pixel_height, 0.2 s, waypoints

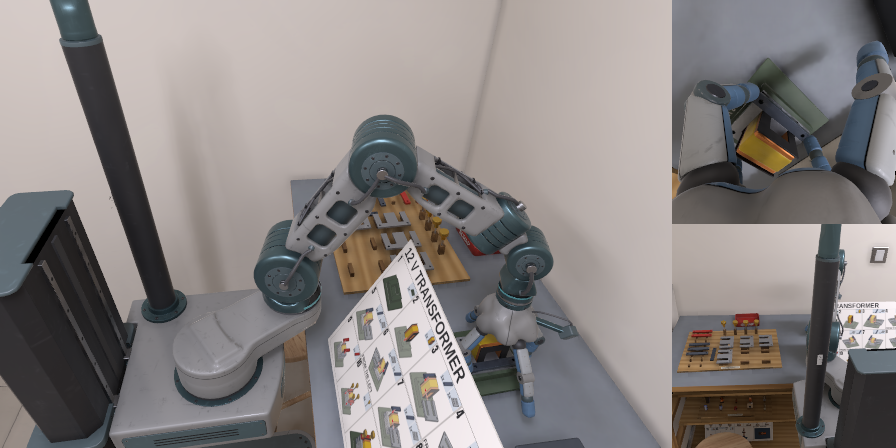R 324 717 522, 3 100 -7, -98 1 -19, 93, tips 0 -55 158, 112 0 147, 0 56 158, -112 0 147. Base. Camera 764, 1 60 80, 100 -2 0

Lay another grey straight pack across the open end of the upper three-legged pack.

R495360047500500500485t500502500i500500500m500498500r500500500 B500500500
